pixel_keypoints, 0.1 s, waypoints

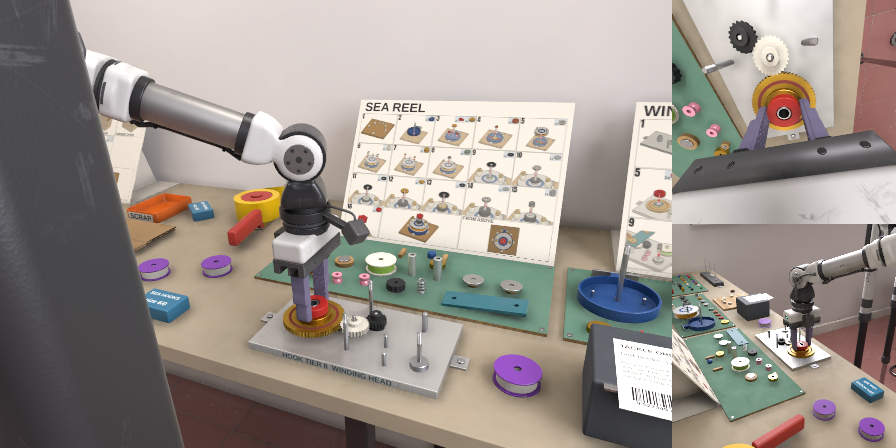R -34 115 699, 5 92 38, -43 37 -83, 43. Base. Camera 411, -5 -92 -38

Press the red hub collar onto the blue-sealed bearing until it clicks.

R470502500487598504465634494 B500500500
